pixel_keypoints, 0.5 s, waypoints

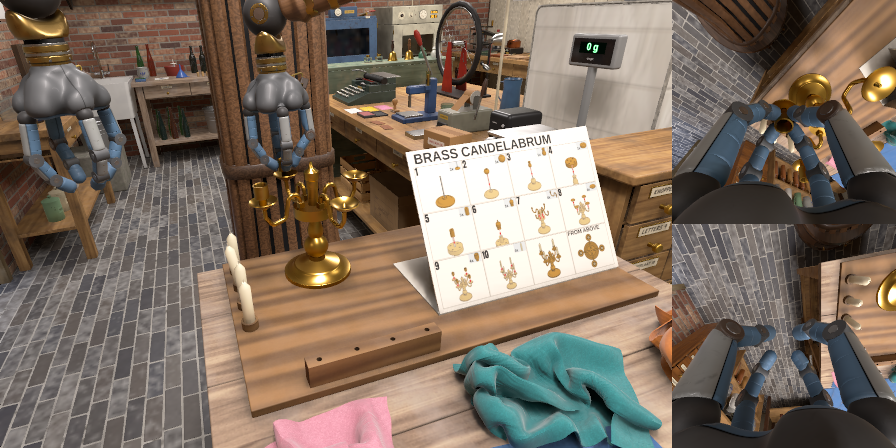R -421 -80 727, 4 90 44, 81 23 -54, 40, tips 0 -30 179, 30 0 179, 0 30 179, -30 0 179. L -112 -135 917, 7 91 40, 95 -19 25, 20, tips 0 20 178, 20 0 178, 0 -20 179, -20 0 178. Base. Camera 515, -4 -90 -44

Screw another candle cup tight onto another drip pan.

R229320500242424502262432498i500500500m500500500r500500500 L440319499451405486443404513t500481489i471500482m501529482r527500483 B500500500
